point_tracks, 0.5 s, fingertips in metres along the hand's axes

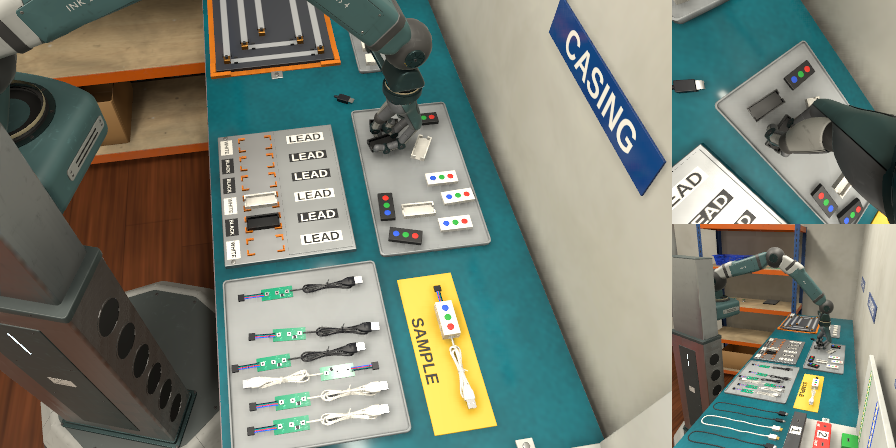R 74 -147 1100, -57 59 57, 77 16 61, 0, tips 42 59 112, 20 42 63, 5 46 117. Base. Camera 846, -1 -57 -82
0: (416.9, 98.3, 1.032)
1: (370.8, 142.6, 1.094)
2: (378.7, 145.3, 1.106)
3 thumb: (0.042, 0.059, 0.112)
4 index: (0.020, 0.042, 0.063)
5 middle: (0.005, 0.046, 0.117)
base: (0.000, 0.000, 0.000)

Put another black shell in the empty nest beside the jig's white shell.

0: (417.7, 93.5, 1.023)
1: (371.3, 138.5, 1.085)
2: (379.2, 141.2, 1.097)
3 thumb: (0.039, 0.060, 0.112)
4 index: (0.020, 0.042, 0.064)
